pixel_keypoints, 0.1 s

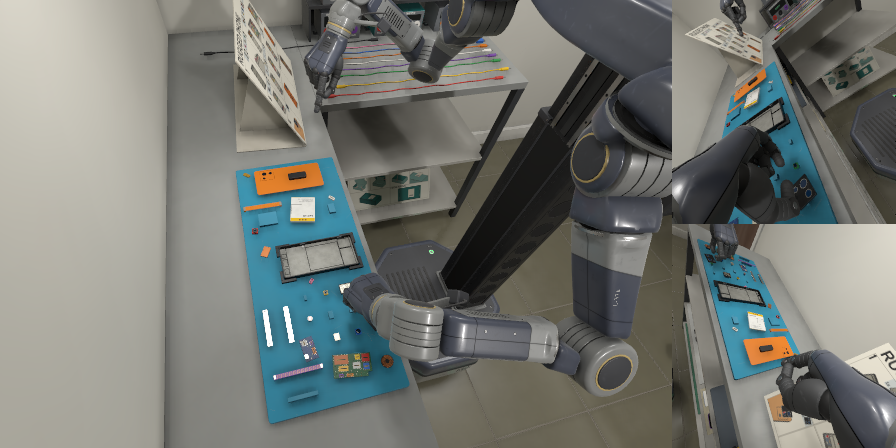R -23 -326 917, -5 57 82, -58 65 -49, 0, tips 33 78 94, 29 107 124, 5 40 64, -10 37 59, -22 38 55. L 68 168 721, -6 57 82, 37 77 -52, 9, tips 17 -29 107, 18 -63 108, 6 -43 74, -10 -40 66, -21 -39 60. Base. Camera 1518, 5 -57 -82

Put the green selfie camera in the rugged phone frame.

Rt500500500i500505498m500499500r500500500l500500501 L541578520534626520530610515t500497498i502508497m500500499r500500499l500500499 B500500500
